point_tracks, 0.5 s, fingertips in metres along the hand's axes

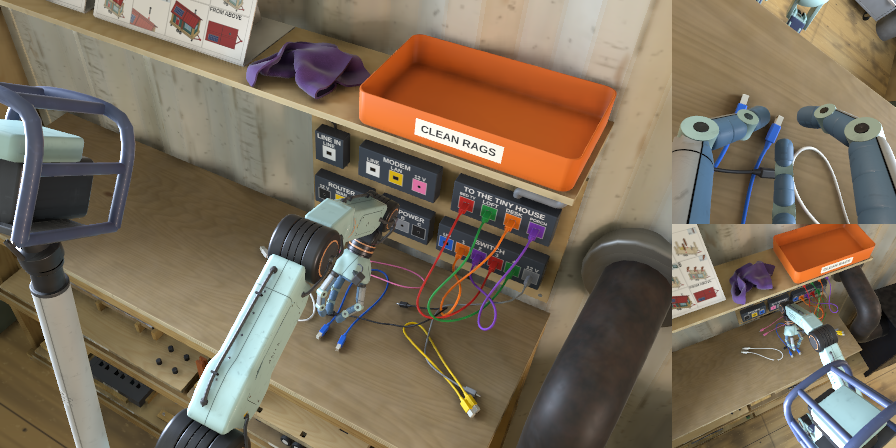R -11 198 1529, -41 90 16, -85 -44 31, 28, tips 0 -23 146, 19 11 146, -19 11 146. Base. Camera 1298, 0 -72 -70
0: (352.2, 263.4, 1.510)
1: (339.3, 316.0, 1.522)
2: (321.2, 305.7, 1.536)
3 thumb: (0.000, -0.023, 0.146)
4 index: (0.019, 0.011, 0.146)
5 middle: (-0.019, 0.011, 0.146)
base: (0.000, 0.000, 0.000)

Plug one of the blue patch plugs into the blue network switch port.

0: (338.7, 272.0, 1.542)
1: (328.0, 324.9, 1.540)
2: (308.1, 316.6, 1.538)
4 index: (0.019, 0.011, 0.147)
5 middle: (-0.020, 0.011, 0.147)
